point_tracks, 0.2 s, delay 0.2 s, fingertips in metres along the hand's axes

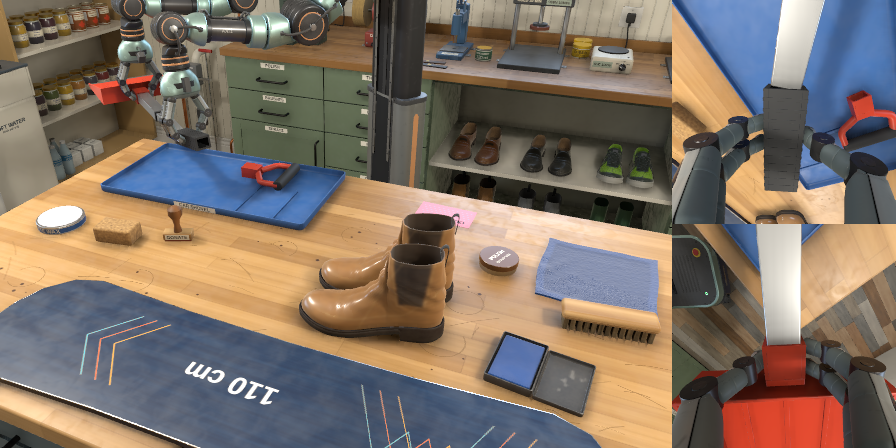R -542 -366 1599, -3 85 52, -84 26 -47, 31, tips 0 -24 144, 12 24 146, -12 24 146. L -339 -207 1328, 9 92 38, 77 -31 56, 29, tips 0 23 144, 12 -23 146, -12 -23 146. Base. Camera 1550, 0 -86 -51
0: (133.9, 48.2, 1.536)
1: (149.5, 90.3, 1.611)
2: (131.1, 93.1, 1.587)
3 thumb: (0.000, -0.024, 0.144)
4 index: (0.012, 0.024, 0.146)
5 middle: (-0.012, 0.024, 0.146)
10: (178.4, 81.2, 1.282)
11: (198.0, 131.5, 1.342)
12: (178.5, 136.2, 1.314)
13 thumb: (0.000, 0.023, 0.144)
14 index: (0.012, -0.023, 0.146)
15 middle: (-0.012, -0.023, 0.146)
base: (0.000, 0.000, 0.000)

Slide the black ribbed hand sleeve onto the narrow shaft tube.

0: (133.8, 47.5, 1.535)
1: (146.9, 90.2, 1.606)
2: (133.8, 92.2, 1.589)
3 thumb: (0.000, 0.011, 0.127)
4 index: (0.012, -0.005, 0.134)
5 middle: (-0.012, -0.004, 0.134)
10: (176.2, 80.9, 1.283)
11: (193.1, 131.6, 1.340)
12: (179.4, 135.0, 1.321)
13 thumb: (0.000, -0.011, 0.127)
14 index: (0.012, 0.005, 0.134)
15 middle: (-0.012, 0.005, 0.134)
